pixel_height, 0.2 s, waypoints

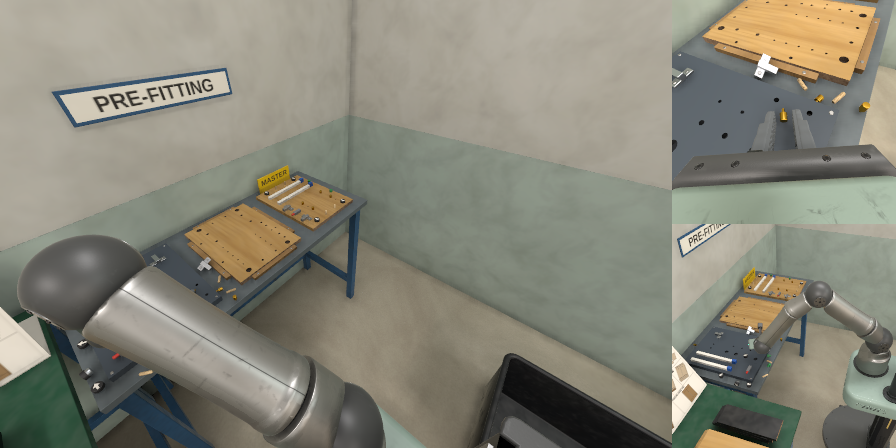R -447 637 452, 12 59 80, 99 0 -15, 21. Base. Camera 674, 0 63 77, 100 0 0

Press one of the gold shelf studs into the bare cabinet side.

R187293027500500500500
